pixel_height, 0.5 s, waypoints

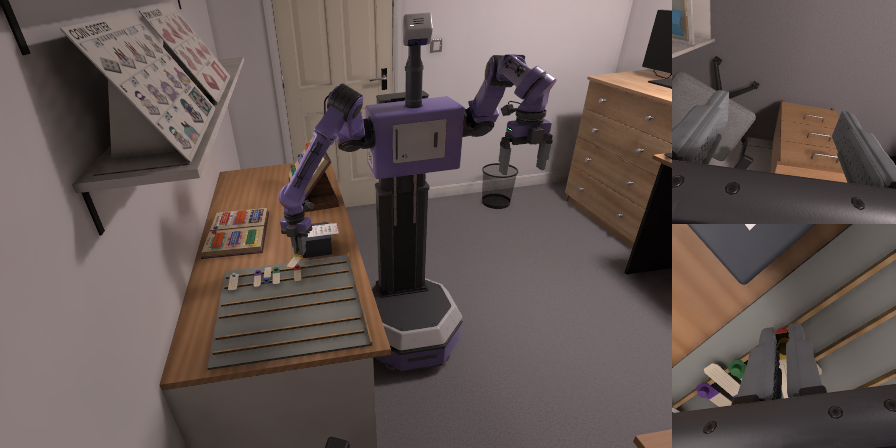R -189 807 1214, 0 100 0, 94 -1 -34, 12. L 461 474 1042, 0 100 0, 99 0 13, 94. Base. Camera 884, -4 51 86, 100 8 0

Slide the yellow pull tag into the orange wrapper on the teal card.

R273249077501580501498 L521165410 B500500499
